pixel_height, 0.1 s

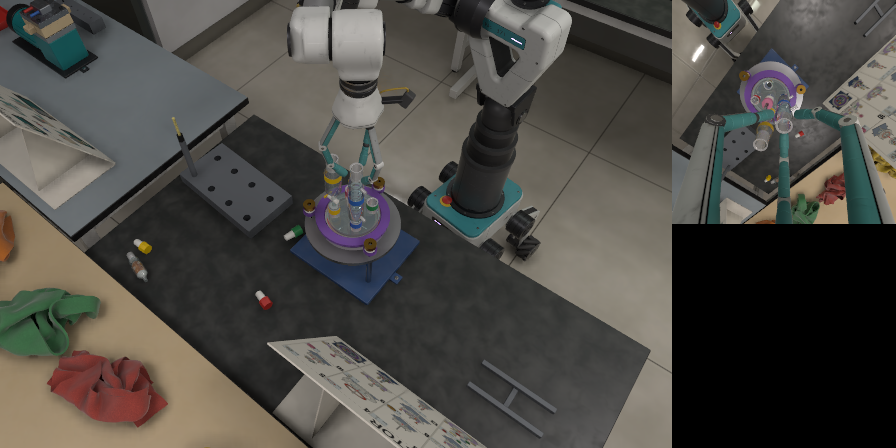R 21 774 653, 0 100 0, -43 0 -90, 35, tips 0 -24 200, 21 12 199, -20 12 199. Base. Camera 1130, -2 82 57, 100 2 0

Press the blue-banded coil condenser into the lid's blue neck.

R356169356500500500492t500505500i496497500m503498500 B500500500
